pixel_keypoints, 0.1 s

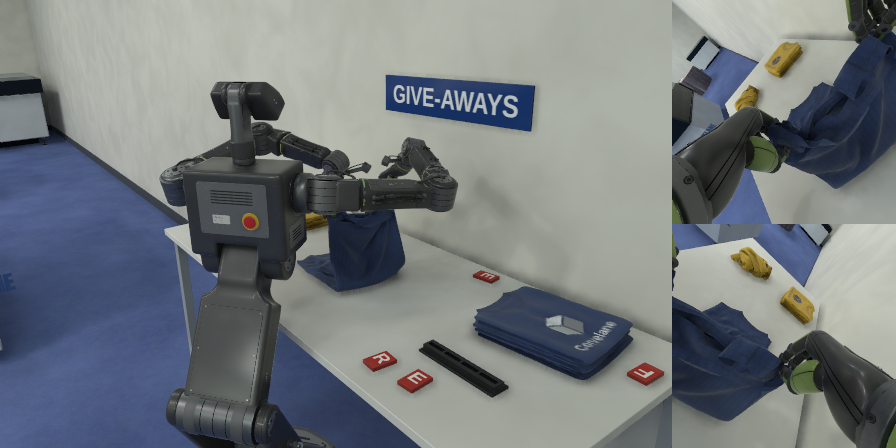R 182 -84 1904, 3 93 36, -59 -27 76, 0, tips 14 51 120, 23 60 126, 2 57 125, -12 51 122, -27 53 109. L -7 -28 1788, 4 94 33, 27 31 -91, 0, tips 14 -48 120, 22 -63 126, 3 -63 126, -12 -54 122, -27 -56 109. Base. Camera 828, -3 -94 -34

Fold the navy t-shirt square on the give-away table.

R550412501553464501549461501t507530480i496472487m502488494r500500500l500500500 L495432501498487501496484501t506469480i497528488m501516493l500500500
